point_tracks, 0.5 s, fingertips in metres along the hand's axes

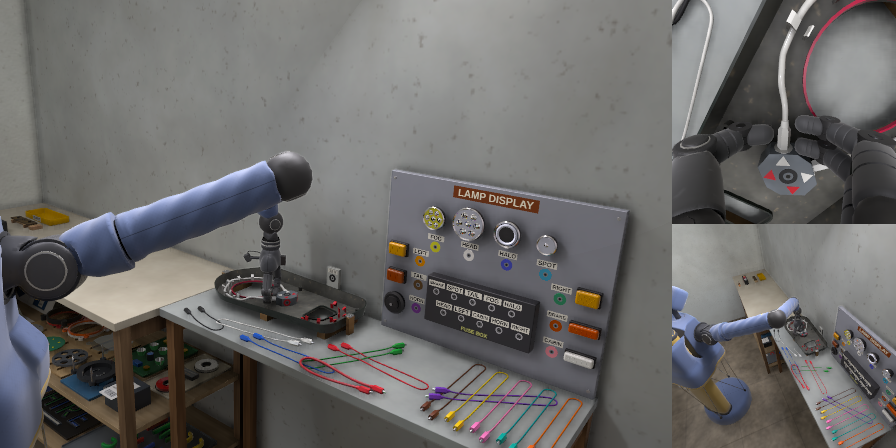R -217 246 1978, -5 96 28, 6 -28 96, 24, tips 0 -23 158, 15 22 160, -15 25 161. Base. Camera 832, 4 -96 -28
0: (269.4, 263.5, 1.945)
1: (267.7, 300.5, 1.957)
2: (269.9, 295.2, 2.000)
3 thumb: (0.000, -0.023, 0.158)
4 index: (0.015, 0.022, 0.160)
5 middle: (-0.015, 0.025, 0.161)
base: (0.000, 0.000, 0.000)

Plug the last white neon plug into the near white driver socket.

0: (270.5, 252.7, 1.925)
1: (268.7, 290.1, 1.938)
2: (271.1, 285.0, 1.979)
5 middle: (-0.015, 0.022, 0.160)
